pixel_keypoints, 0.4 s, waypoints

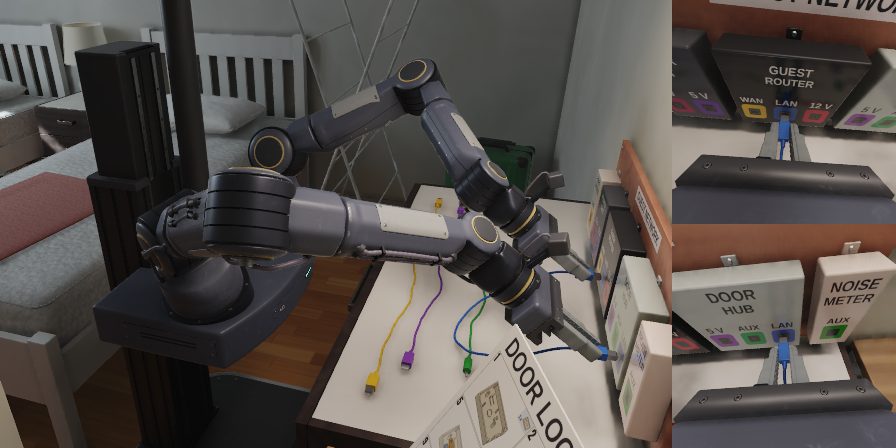R 349 168 775, 77 64 5, -29 43 -85, 14. L 417 78 959, 77 63 5, -30 43 -85, 14. Base. Camera 610, 0 -90 -44

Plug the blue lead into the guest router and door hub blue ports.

R699601492764676485766689500 L700501494754572501753564488 B500500500
